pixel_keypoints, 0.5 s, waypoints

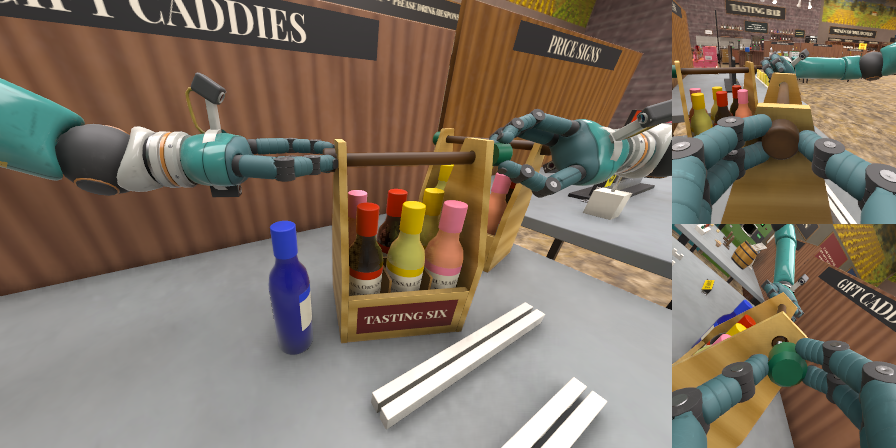R 224 -91 294, -100 5 -9, -7 -97 24, 20, tips 0 -19 145, 12 16 146, -12 20 146. L -15 -76 268, 99 -3 11, 11 43 -89, 17, tips 0 17 144, 12 -17 145, -12 -17 146. Base. Head -11 26. Camera 293, 0 -90 -43

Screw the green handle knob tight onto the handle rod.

R749397488669412489665386478t500521491i500486495m500480492 L382404500487406525486401476t500473486i500521491m500524490 B500500500
